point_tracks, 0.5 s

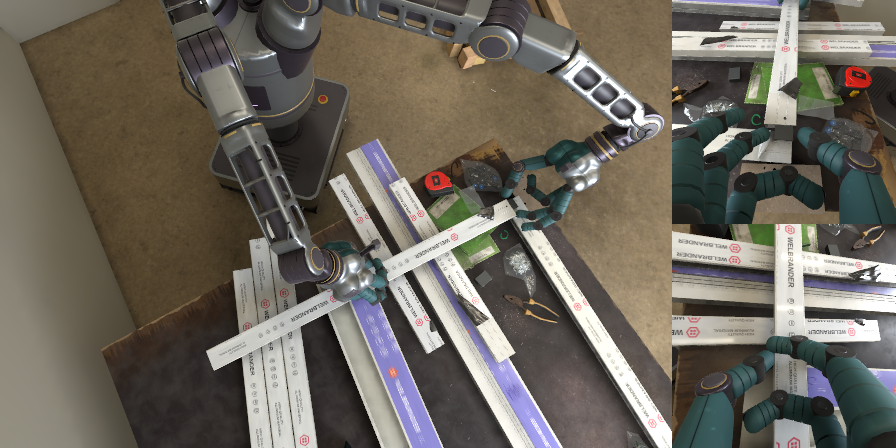R 99 142 1099, 49 17 85, 44 80 -42, 52, tips 0 -30 234, 37 -13 213, 0 50 235, -37 -35 156. L 550 -70 1163, -61 53 59, -51 -83 23, 47, tips 0 39 232, 37 -78 235, 0 -37 235, -37 35 156. Camera 1175, 0 -26 -97
0: (350.0, 269.5, 0.996)
1: (363.4, 261.8, 1.114)
2: (375.3, 283.3, 1.084)
3: (0.000, -0.030, 0.234)
4: (0.037, -0.013, 0.213)
5: (0.000, 0.050, 0.235)
6: (-0.037, -0.035, 0.156)
10: (553.0, 176.3, 1.092)
11: (509.0, 191.2, 1.170)
12: (522.6, 209.2, 1.155)
13: (0.000, 0.039, 0.232)
14: (0.037, -0.078, 0.235)
15: (0.000, -0.037, 0.235)
16: (-0.037, 0.035, 0.156)

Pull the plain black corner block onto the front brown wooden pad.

0: (348.5, 270.5, 1.007)
1: (362.9, 265.4, 1.121)
2: (372.4, 282.1, 1.097)
3: (0.000, -0.027, 0.234)
5: (0.000, 0.040, 0.233)
10: (553.0, 176.6, 1.092)
11: (512.4, 195.8, 1.167)
12: (519.3, 205.0, 1.159)
13: (0.000, 0.029, 0.232)
15: (0.000, -0.023, 0.235)
